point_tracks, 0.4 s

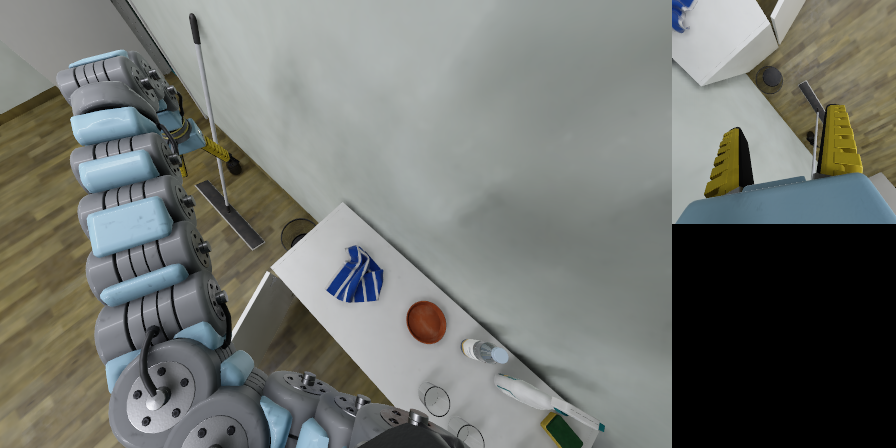R -362 -162 665, 0 36 93, -91 39 -15, 90. Base. Head -25 69. Camera 1811, 0 -36 -93
0: (178.9, 134.1, 0.553)
1: (224.4, 157.9, 0.673)
2: (185.3, 171.7, 0.657)
base: (0.000, 0.000, 0.000)
head: (-0.433, 1.200)

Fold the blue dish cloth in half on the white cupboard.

0: (209.3, 153.2, 0.595)
1: (246.3, 173.1, 0.714)
2: (211.5, 185.2, 0.699)
base: (0.000, 0.000, -0.001)
